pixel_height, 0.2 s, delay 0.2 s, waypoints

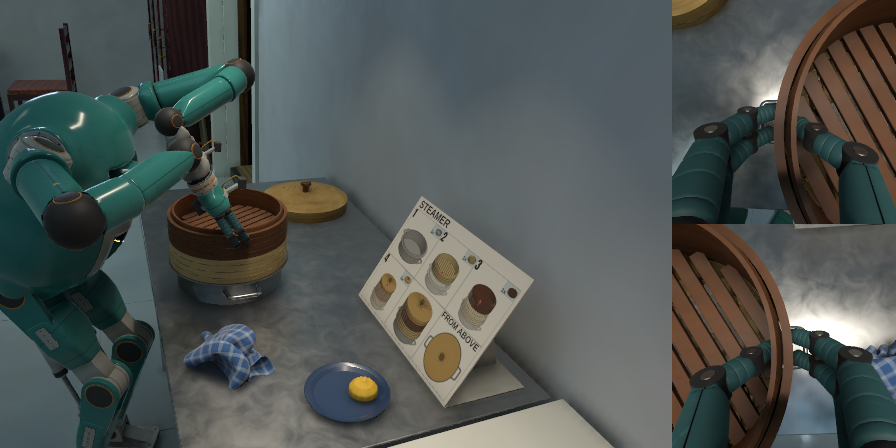R -190 575 1141, 44 88 18, 37 0 -93, 12, tips 0 -16 145, 12 13 147, -12 13 147. L -293 578 1399, 43 88 17, 38 -1 -93, 12, tips 0 15 145, 12 -14 147, -12 -14 146. Base. Camera 764, 2 42 91, 100 -6 0

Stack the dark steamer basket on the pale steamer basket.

R239238188500502501529t500483500i500519499m500518500 L216194186500500500530t500517501i500482500m500482500 B500500499
